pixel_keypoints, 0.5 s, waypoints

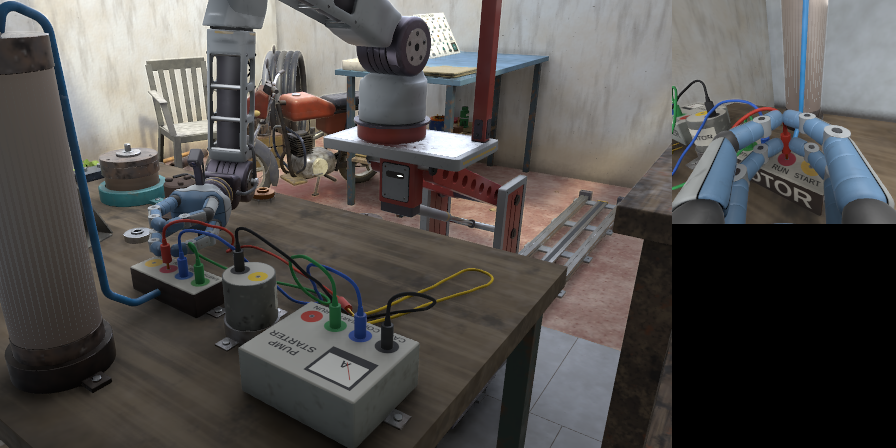R -231 18 796, -18 38 -91, -98 -3 18, 0, tips 18 -8 145, 18 6 145, -18 13 146, -18 -9 146. Camera 395, -1 -93 -38

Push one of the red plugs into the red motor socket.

R368479504341526505328525505t500501499i500497500m500496498r500504498
